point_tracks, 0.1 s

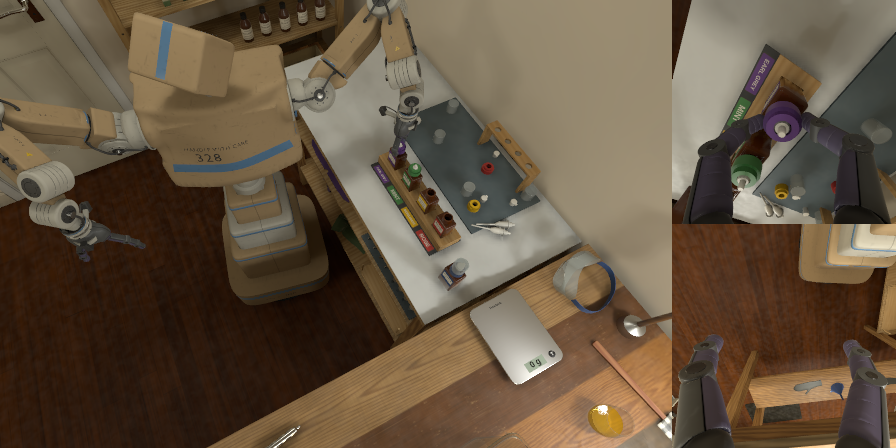R -608 75 1036, 1 43 90, 97 -23 10, 126, tips 0 -74 146, 0 74 147. L 209 -254 1241, 1 44 90, 48 -79 38, 34, tips 0 24 146, 0 -26 146. Base. Camera 1145, -1 -43 -90
0: (85.9, 232.5, 0.928)
1: (84.8, 256.7, 1.029)
2: (139.7, 244.2, 1.043)
3: (0.000, -0.074, 0.146)
4: (0.000, 0.074, 0.147)
10: (404.4, 120.3, 1.133)
11: (402.1, 139.5, 1.251)
12: (395.3, 151.3, 1.230)
13: (0.000, 0.024, 0.146)
14: (0.000, -0.026, 0.146)
base: (0.000, 0.000, 0.000)

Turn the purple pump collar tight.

0: (85.9, 232.6, 0.928)
1: (84.8, 256.8, 1.029)
2: (139.6, 244.3, 1.043)
10: (404.3, 120.5, 1.132)
11: (403.5, 142.8, 1.245)
12: (394.0, 148.0, 1.236)
13: (0.000, 0.009, 0.141)
14: (0.000, -0.003, 0.139)
